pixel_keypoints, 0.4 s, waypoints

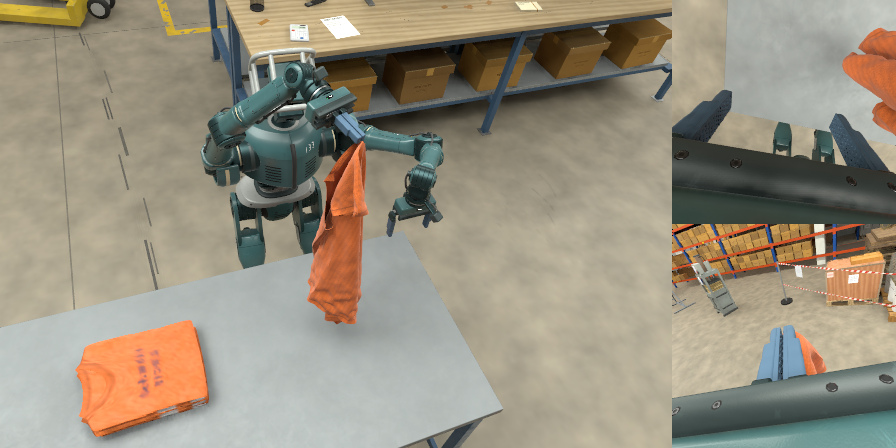R 48 -194 1168, 63 72 -31, -75 46 -47, 2. L 214 10 1578, -9 64 76, -93 22 -30, 110. Base. Camera 2407, 9 -64 -76

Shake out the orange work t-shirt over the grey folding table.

R487311495523362493519365496 L580460496 B500500500
